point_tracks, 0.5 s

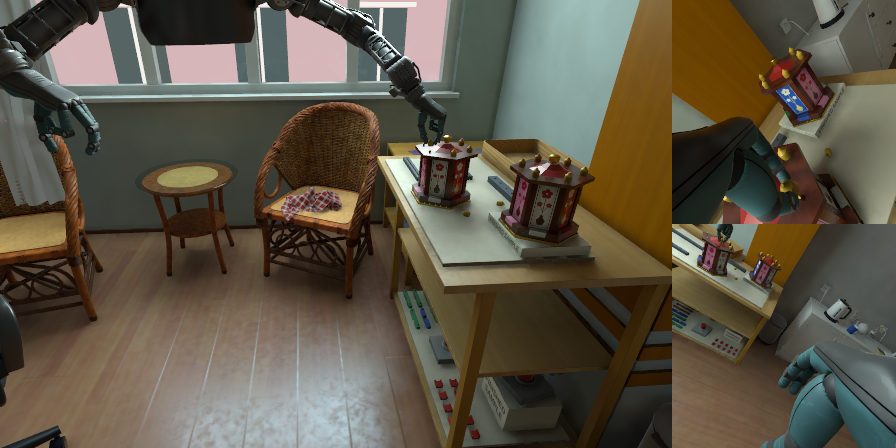R -492 -146 769, 0 88 47, 100 4 -8, 63, tips 15 8 124, 23 86 125, 6 86 126, -10 40 66. L 297 -262 1293, 6 86 51, -90 -17 39, 5, tips 16 -33 124, 16 -60 125, 7 -45 63, -10 -43 56. Base. Camera 1375, 0 -88 -47
0: (49.7, 77.0, 0.712)
1: (49.5, 144.1, 0.772)
2: (91.7, 145.3, 0.765)
3: (0.015, 0.008, 0.124)
4: (0.023, 0.086, 0.125)
5: (0.006, 0.086, 0.126)
6: (-0.010, 0.040, 0.066)
10: (432.2, 100.5, 1.231)
11: (426.0, 138.9, 1.297)
12: (433.8, 139.6, 1.288)
13: (0.016, -0.033, 0.124)
14: (0.016, -0.060, 0.125)
15: (0.007, -0.045, 0.063)
16: (-0.010, -0.043, 0.056)
base: (0.000, 0.000, 0.000)

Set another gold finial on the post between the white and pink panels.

0: (49.8, 77.0, 0.712)
1: (49.5, 144.1, 0.771)
2: (91.7, 145.4, 0.765)
10: (432.6, 102.1, 1.236)
11: (426.9, 140.4, 1.300)
12: (433.2, 141.0, 1.292)
13: (0.016, -0.047, 0.119)
14: (0.017, -0.048, 0.121)
15: (0.006, -0.045, 0.063)
16: (-0.010, -0.042, 0.056)
